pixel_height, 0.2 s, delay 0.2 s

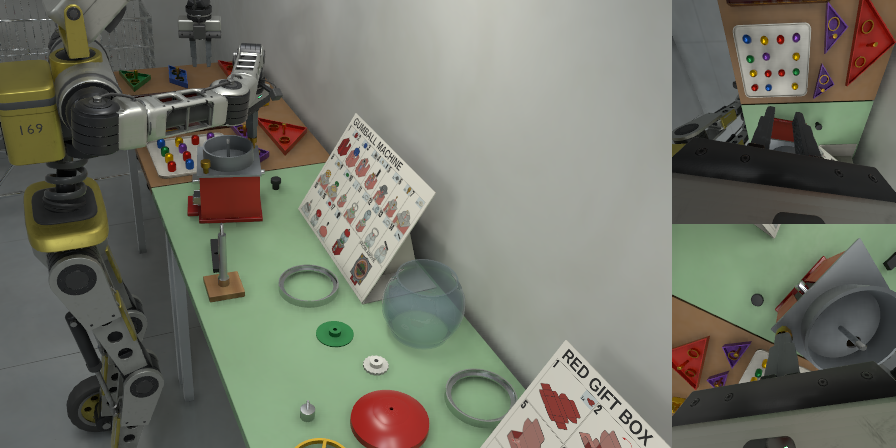R -176 838 1721, 0 100 0, -42 0 -91, 0. L -330 717 1897, 0 100 0, 99 0 13, 26. Base. Camera 1024, 3 54 84, 100 -5 0

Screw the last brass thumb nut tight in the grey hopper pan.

R251133183500597500501 L201061307 B500500500
